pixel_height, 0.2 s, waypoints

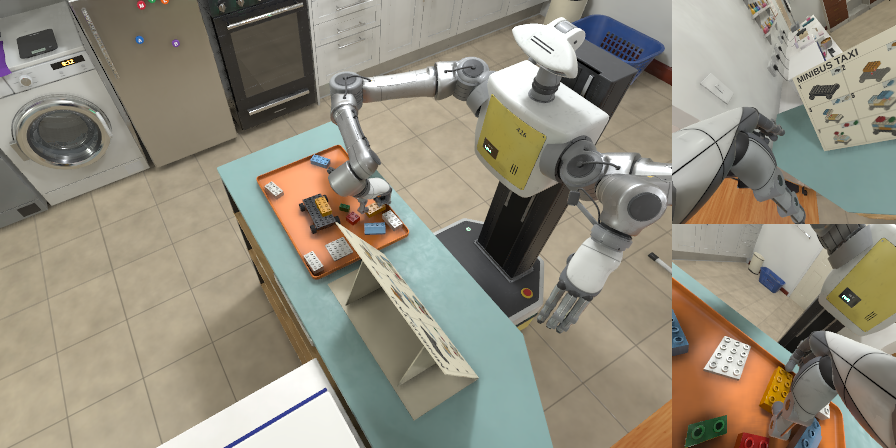R 73 1059 880, 2 100 1, 85 -3 53, 32, tips 14 17 124, 17 84 125, 7 47 80, -11 44 71. L 409 799 410, 0 100 0, 60 0 80, 104, tips 9 10 133, 25 -112 135, 6 -113 135, -11 -113 131. Base. Camera 1089, -4 79 61, 100 5 0

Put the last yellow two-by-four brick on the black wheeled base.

R374205028500500500494t501504499i500495499m500500500r500500500 L557296290 B500500500
